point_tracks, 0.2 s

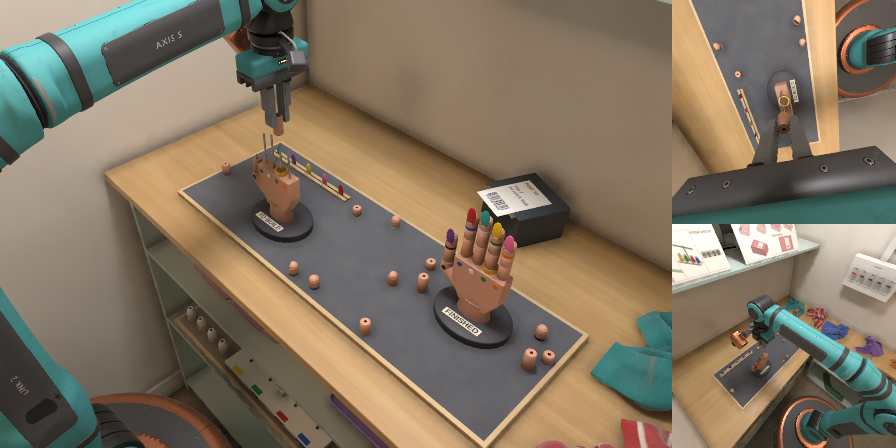R -98 -180 972, 0 75 66, -72 45 -52, 17. Camera 1604, 0 -75 -66
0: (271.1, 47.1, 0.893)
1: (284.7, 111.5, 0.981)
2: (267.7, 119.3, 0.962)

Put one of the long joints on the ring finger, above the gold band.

0: (272.2, 57.9, 0.905)
1: (281.8, 122.3, 0.989)
2: (272.7, 126.6, 0.979)
